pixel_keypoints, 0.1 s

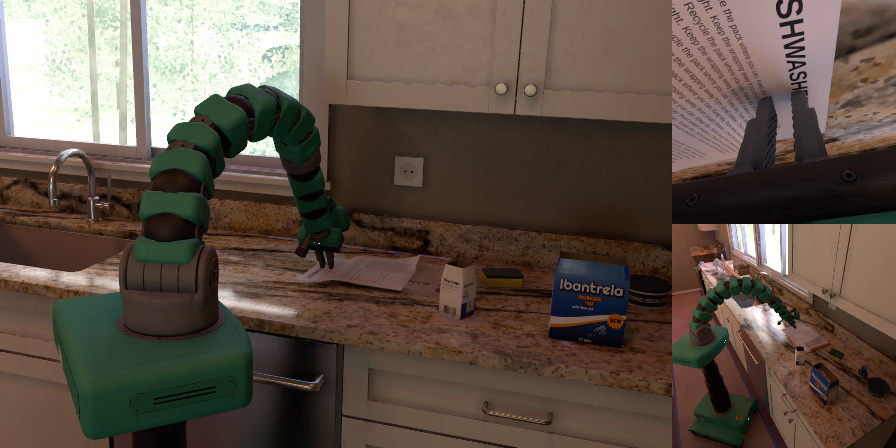R -24 105 1956, 16 69 70, -95 -10 31, 14. Camera 619, 3 -97 -26

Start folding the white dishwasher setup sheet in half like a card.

R482512501496559501484557501
